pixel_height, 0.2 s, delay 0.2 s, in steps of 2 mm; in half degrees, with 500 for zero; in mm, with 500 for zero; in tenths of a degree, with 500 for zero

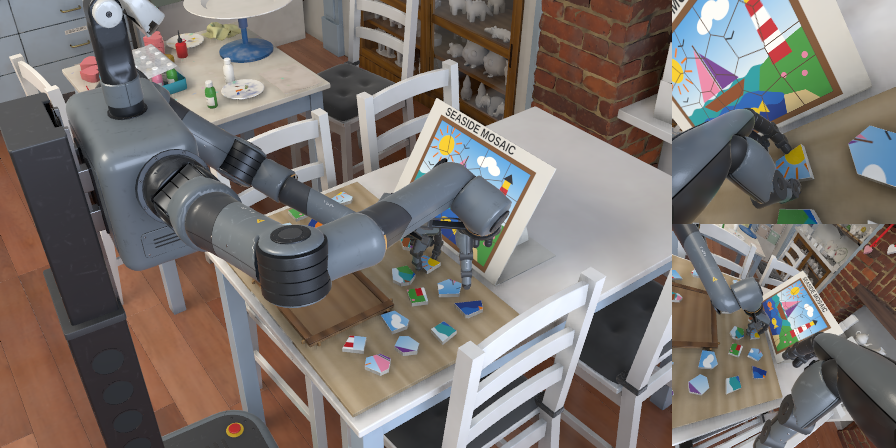R 192 887 1074, -1 100 0, 18 0 98, 96, tips 17 -13 122, 29 106 123, 6 107 125, -18 107 121. L 149 1144 1397, 1 100 1, -64 1 -77, 20, tips 16 -21 123, 26 -70 125, 6 -44 72, -13 -40 64. Base. Camera 1903, -3 59 80, 100 6 0

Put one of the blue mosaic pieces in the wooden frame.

R467260508t500500500m500500500r500500500 L419251390500510500485t501493499i499507499m500500495r500500495 B500500500
